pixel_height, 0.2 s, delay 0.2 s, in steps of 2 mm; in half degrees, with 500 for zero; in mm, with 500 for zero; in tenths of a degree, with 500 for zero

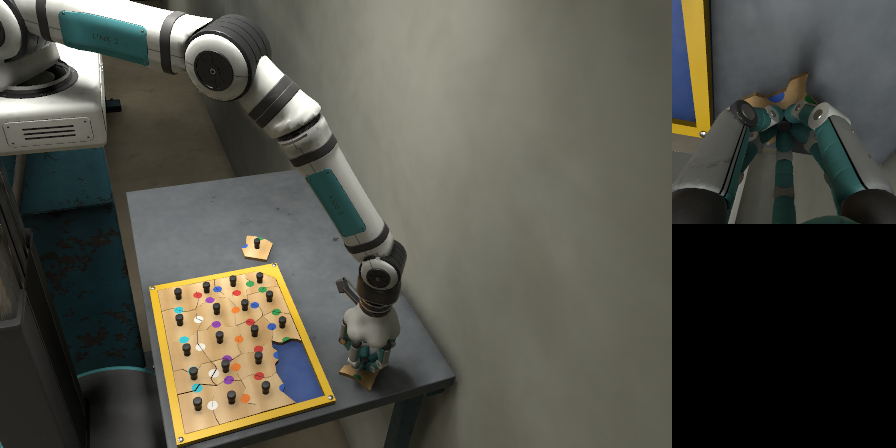R 132 876 700, 0 100 0, 94 0 -33, 13, tips 0 -14 147, 14 -4 148, 9 12 147, -8 12 148, -14 -5 147. Base. Camera 1751, 5 62 79, 100 -9 0

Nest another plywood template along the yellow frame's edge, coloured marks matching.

R358344457500490500487t500512493i485505489m491488490r510487489l514505490
